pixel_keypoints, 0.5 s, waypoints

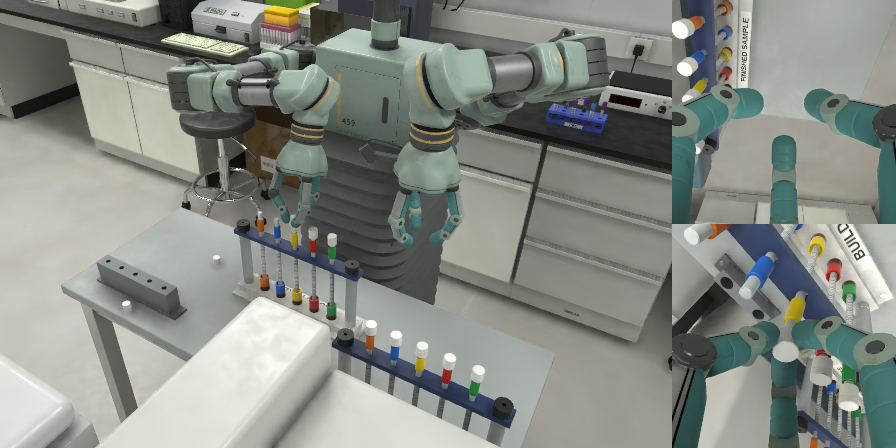R -80 -12 1061, -17 92 34, 97 22 -10, 11, tips 0 -12 146, 12 7 146, -12 7 146. L 127 11 850, -1 82 57, -13 -57 81, 32, tips 0 24 147, 21 -12 147, -21 -12 147. Base. Camera 831, 1 -82 -57

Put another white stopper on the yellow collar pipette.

R456409473451492498461494499t500511494i488493493m513492492 L590406500578497498585524502t500500500i499500500m500501500
